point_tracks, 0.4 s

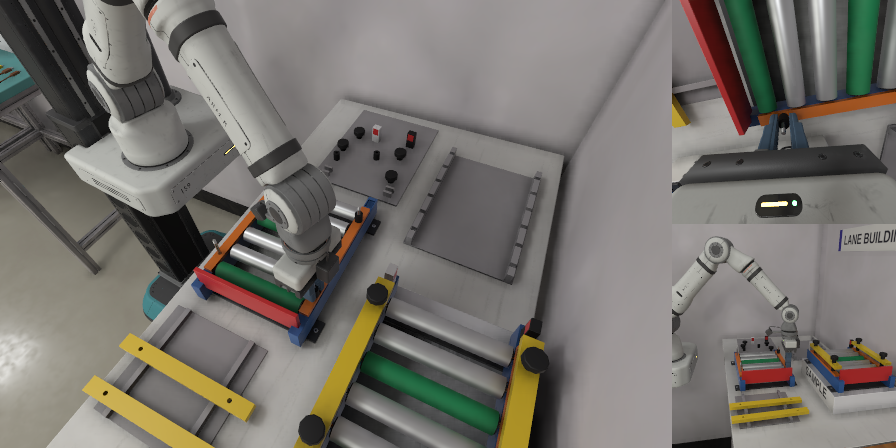R -38 109 639, 3 63 78, 54 -66 52, 15. Base. Camera 1501, -3 -63 -78
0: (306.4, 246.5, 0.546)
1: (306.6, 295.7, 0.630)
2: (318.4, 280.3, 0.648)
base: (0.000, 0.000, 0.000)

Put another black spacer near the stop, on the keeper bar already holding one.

0: (306.6, 247.1, 0.547)
1: (304.9, 298.7, 0.628)
2: (320.4, 278.4, 0.652)
